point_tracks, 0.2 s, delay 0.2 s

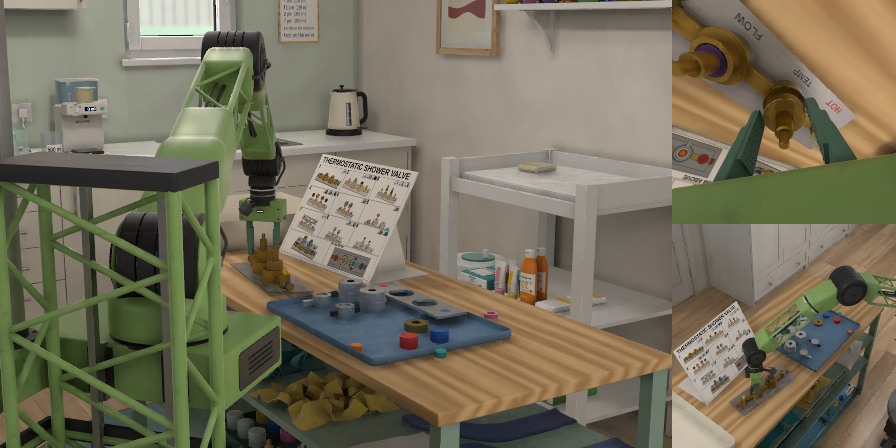R -182 75 2497, 0 98 20, -97 -4 22, 54. Base. Camera 628, 0 -98 -20
0: (261.9, 205.8, 2.473)
1: (276.8, 253.4, 2.489)
2: (248.7, 251.9, 2.505)
base: (0.000, 0.000, 0.000)

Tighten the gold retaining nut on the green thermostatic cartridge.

0: (261.7, 206.1, 2.473)
1: (273.3, 253.4, 2.491)
2: (251.7, 252.3, 2.503)
